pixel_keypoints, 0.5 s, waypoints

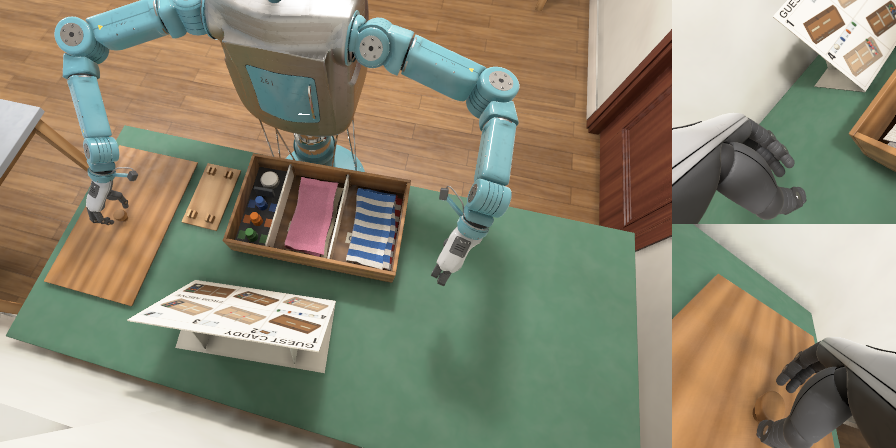R -667 -34 1128, 3 39 92, -60 74 -29, 46, tips 15 17 124, 21 78 125, 4 79 125. L 258 104 909, 2 39 92, 45 -83 34, 25, tips 15 -27 124, 21 -67 125, 4 -67 125. Base. Camera 1063, -4 -37 -93

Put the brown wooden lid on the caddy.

R260458512294471512275498510t500501500i500498500m500497500 L616538500605552499601571501t500500500i500500500m500500500 B500500500
